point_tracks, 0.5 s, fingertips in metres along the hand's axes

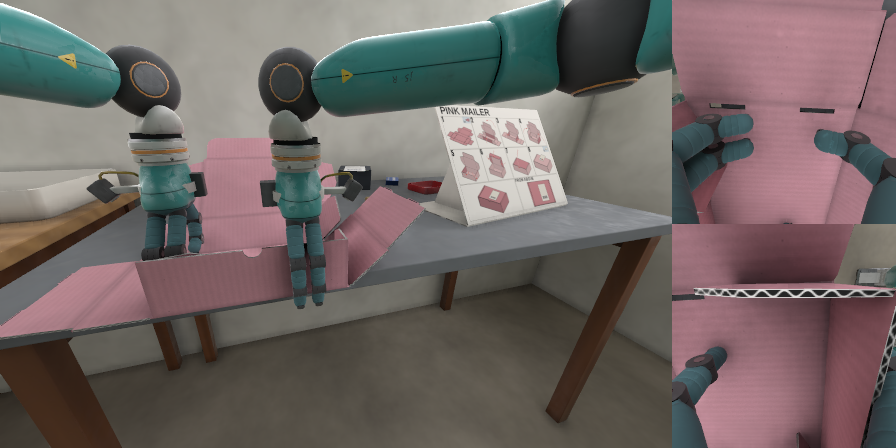R -49 66 358, -1 92 39, 25 38 -89, 104, tips 0 -61 145, 12 60 147, -12 60 147. L -218 59 362, 1 93 36, -26 -35 90, 48, tips 0 33 130, 12 -32 131, -12 -33 131. Base. Camera 204, 0 -93 -36
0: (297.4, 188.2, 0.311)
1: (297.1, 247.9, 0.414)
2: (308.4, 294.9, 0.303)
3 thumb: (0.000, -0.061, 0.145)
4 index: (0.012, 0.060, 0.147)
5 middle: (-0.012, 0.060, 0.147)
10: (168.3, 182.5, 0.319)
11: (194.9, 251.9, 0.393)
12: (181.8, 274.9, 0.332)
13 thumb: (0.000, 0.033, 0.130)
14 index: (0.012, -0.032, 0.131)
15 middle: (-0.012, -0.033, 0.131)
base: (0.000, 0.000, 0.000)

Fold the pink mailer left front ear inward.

0: (297.8, 193.9, 0.315)
1: (298.5, 256.1, 0.407)
2: (308.8, 296.5, 0.309)
3 thumb: (0.000, -0.051, 0.147)
4 index: (0.012, 0.059, 0.147)
5 middle: (-0.012, 0.059, 0.147)
10: (108.1, 142.6, 0.286)
11: (149.5, 226.6, 0.360)
12: (125.8, 246.9, 0.299)
14 index: (0.012, -0.032, 0.130)
